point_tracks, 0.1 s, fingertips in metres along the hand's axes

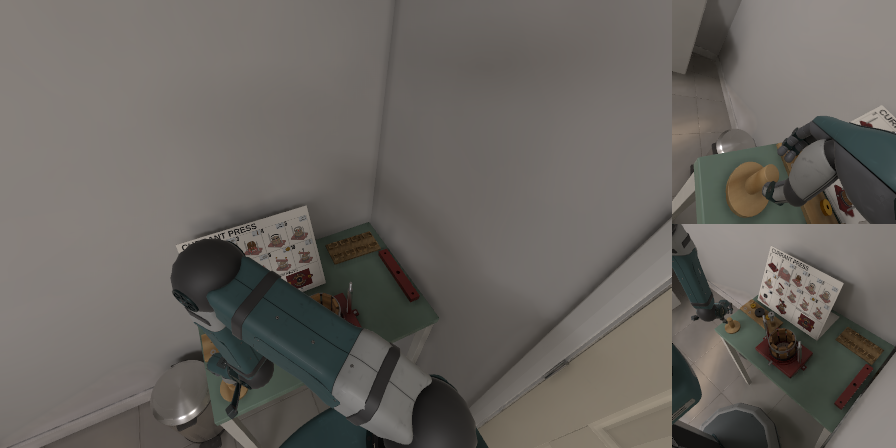R -294 413 878, -8 66 75, -87 -41 27, 41, tips 15 18 124, 21 75 125, 5 75 125. Base. Camera 1014, 0 -69 -72
0: (217.5, 360.5, 0.788)
1: (235.1, 381.6, 0.870)
2: (217.4, 369.4, 0.886)
3 thumb: (0.015, 0.018, 0.124)
4 index: (0.021, 0.075, 0.125)
5 middle: (0.005, 0.075, 0.125)
base: (0.000, 0.000, 0.000)

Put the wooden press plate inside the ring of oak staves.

0: (219.6, 363.3, 0.800)
1: (236.7, 383.9, 0.882)
2: (219.2, 371.7, 0.899)
3 thumb: (0.015, 0.018, 0.125)
